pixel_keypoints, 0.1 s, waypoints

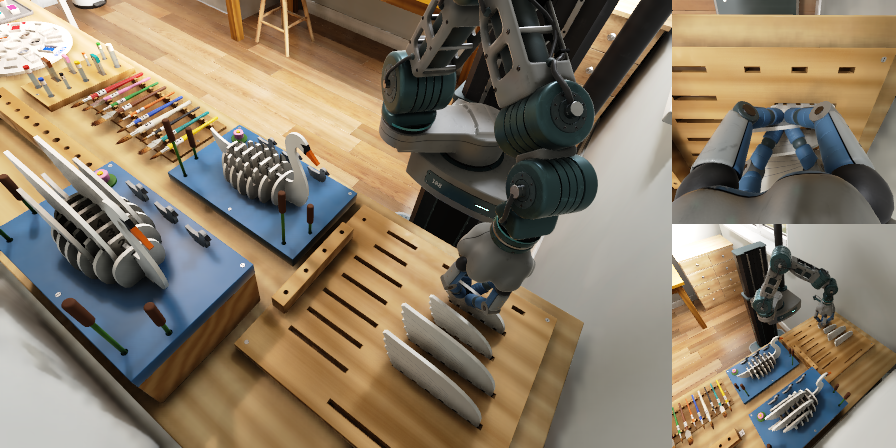R 228 113 642, -7 60 80, 16 80 -58, 9, tips 0 -13 156, 13 0 156, 0 14 157, -14 0 156. Base. Camera 1491, 7 -60 -80

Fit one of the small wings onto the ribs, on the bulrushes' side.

R644504476615559475619575483t500512493i482500490m500482489r520500489 B500500500
